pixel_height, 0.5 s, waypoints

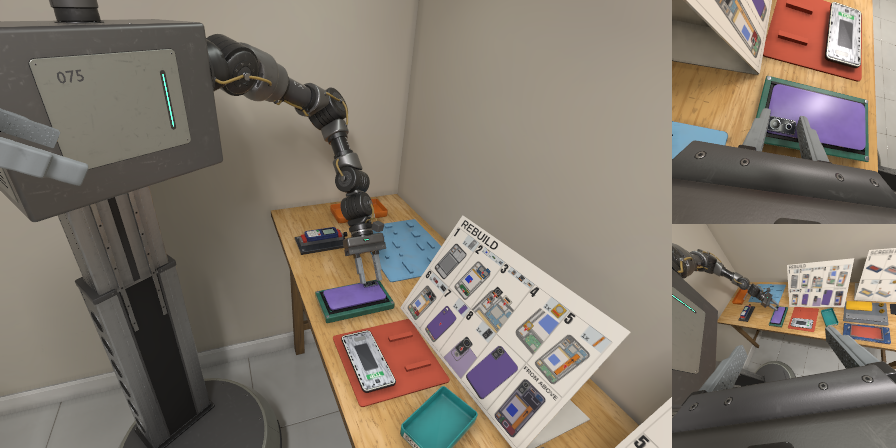R -274 129 354, 60 57 56, 67 3 -74, 110. L 109 665 835, 19 77 -61, -95 -1 -31, 38. Base. Camera 719, 1 51 86, 100 -2 0

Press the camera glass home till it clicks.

R054150590 L370277054500500500462 B500500500
